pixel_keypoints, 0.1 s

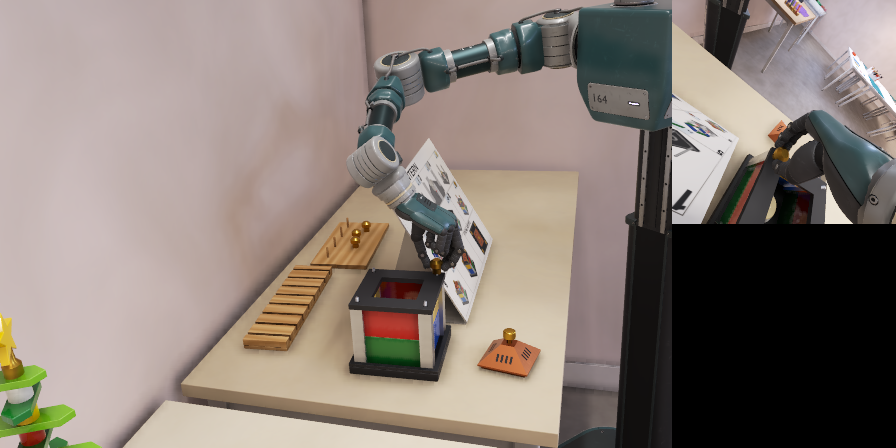R 185 69 1297, 9 93 36, 96 2 -27, 16, tips 14 29 124, 24 59 125, 7 62 126, -10 43 56, -22 42 51. Base. Camera 714, -9 -93 -36

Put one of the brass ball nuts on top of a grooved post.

R598463500595552501605556498t504525491i498489496m500490496r500500500l500500500 B500500500
